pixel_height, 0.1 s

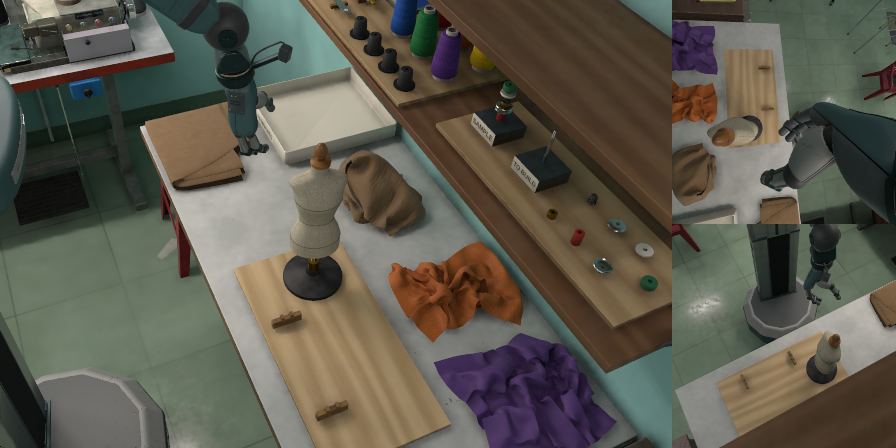R -79 824 1005, 33 74 58, -20 66 -73, 60, tips 15 9 124, 24 84 125, 7 84 125. Camera 1317, 5 73 68, 100 -7 0

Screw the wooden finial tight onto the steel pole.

done
